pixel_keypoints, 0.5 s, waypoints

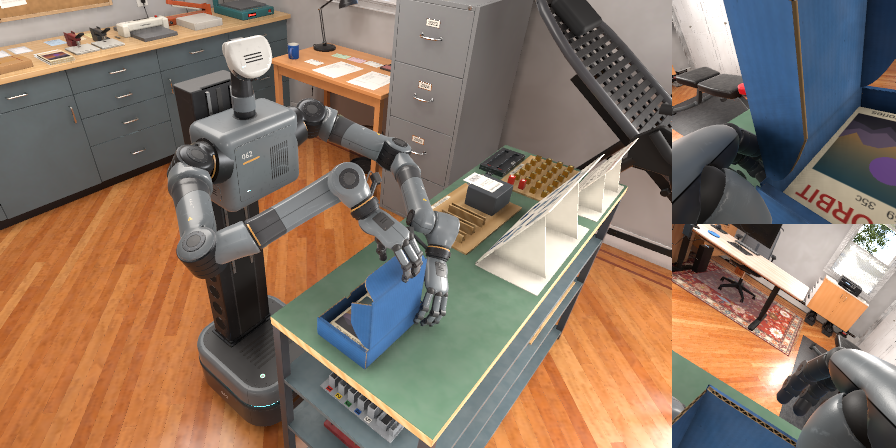R 140 85 1056, 16 80 57, 72 30 -63, 69, tips 17 4 123, 27 89 125, 6 90 125, -16 90 121. L 202 213 1221, -47 79 39, -24 -54 81, 85, tips 17 4 124, 28 -97 125, 6 -98 125, -17 -97 121. Base. Camera 1786, 1 -81 -59

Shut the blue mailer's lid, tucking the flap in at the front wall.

R537481529522526534553554540t500500500i500500500m500500500r500500500 L600568502567598504583642499t500500500i500500500m500500500r500500500 B500500500
